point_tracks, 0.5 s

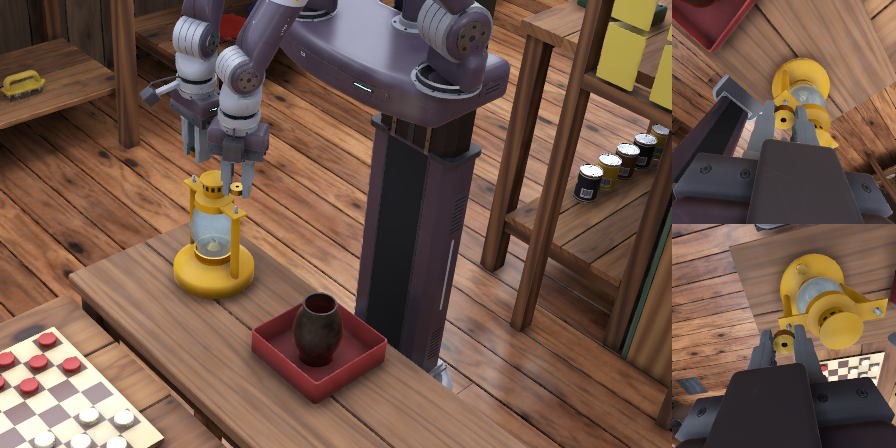R -252 -133 1767, -8 81 58, 67 47 -57, 25. L -170 -63 1676, -8 81 58, -98 -16 8, 23. Base. Camera 1983, 8 -81 -58
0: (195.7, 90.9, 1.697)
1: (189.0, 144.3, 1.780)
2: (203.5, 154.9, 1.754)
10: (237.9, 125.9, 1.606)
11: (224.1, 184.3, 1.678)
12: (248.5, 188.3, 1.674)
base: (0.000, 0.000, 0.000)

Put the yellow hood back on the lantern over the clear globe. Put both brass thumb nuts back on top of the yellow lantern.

0: (194.4, 93.6, 1.694)
1: (191.5, 150.0, 1.769)
2: (198.5, 154.6, 1.759)
10: (237.4, 126.3, 1.610)
11: (230.1, 185.7, 1.681)
12: (241.6, 187.5, 1.679)
